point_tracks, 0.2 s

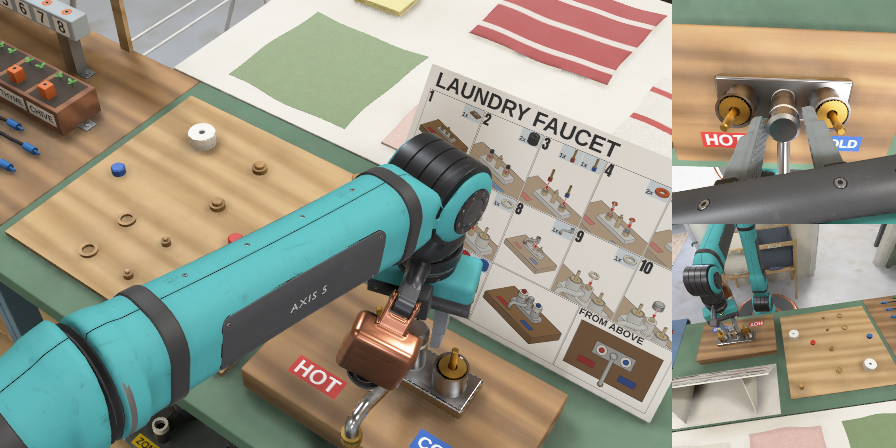R 93 120 923, 0 69 72, 94 25 -24, 36. Camera 873, 0 -69 -72
0: (425.4, 259.1, 0.836)
1: (393.0, 321.6, 0.929)
2: (440.1, 335.5, 0.916)

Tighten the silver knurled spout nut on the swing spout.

0: (425.3, 259.5, 0.836)
1: (392.7, 333.5, 0.918)
2: (439.5, 324.5, 0.927)
